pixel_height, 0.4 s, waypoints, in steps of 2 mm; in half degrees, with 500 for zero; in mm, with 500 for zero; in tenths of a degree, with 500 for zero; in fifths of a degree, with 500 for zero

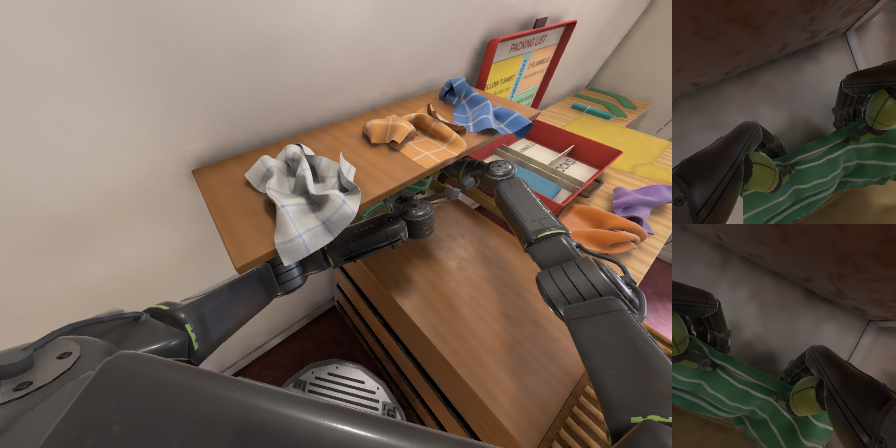R 233 427 567, -53 77 36, -39 -60 70, 0, tips 16 38 125, 21 54 125, 3 49 126, -12 49 121, -27 54 110. L 138 427 503, 0 77 64, 39 59 -71, 0, tips 17 -41 123, 20 -57 125, 5 -50 125, -13 -49 122, -28 -52 110. Base. Head 12 50. Camera 1264, 0 77 64, 100 0 0

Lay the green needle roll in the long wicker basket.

R409175408496500498500t502528488i499488495m501492496r500498499l500497499 L381188408496499498500t501477490i500511496m500505497r500500500l501502500 B500500500 E499500
